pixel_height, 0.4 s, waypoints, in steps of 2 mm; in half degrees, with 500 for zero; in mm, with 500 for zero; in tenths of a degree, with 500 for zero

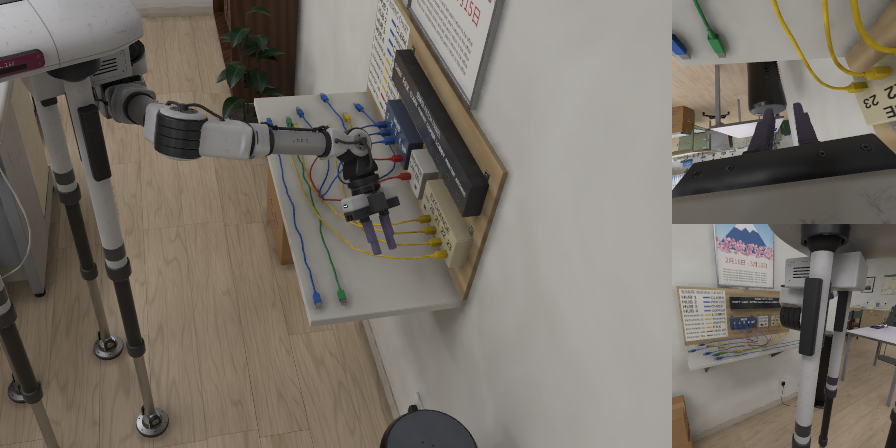R 187 1048 1039, 36 70 -61, 87 -2 49, 27. Base. Camera 1988, 6 69 72, 100 -8 0

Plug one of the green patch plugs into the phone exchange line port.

R364249464501531501500 B500500500
